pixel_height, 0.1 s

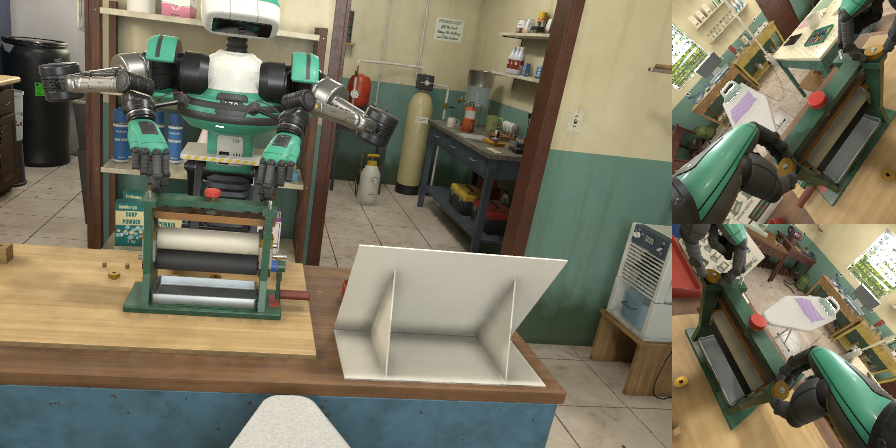R -353 353 1212, -1 100 0, 57 0 -82, 20, tips 14 29 124, 24 64 125, 6 64 125, -10 40 60, -21 39 54. L -106 352 1241, 1 100 0, 24 0 97, 19, tips 17 -30 124, 23 -63 125, 6 -64 125, -10 -40 59, -21 -40 54. Base. Camera 630, 4 31 95, 99 -12 0

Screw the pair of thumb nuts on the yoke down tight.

R154182278499557499486t502507498i499496499m500496498r500500499l500500499 L269192278499557501485t498487497i500505499m500507498r500500499l500499498 B500500500
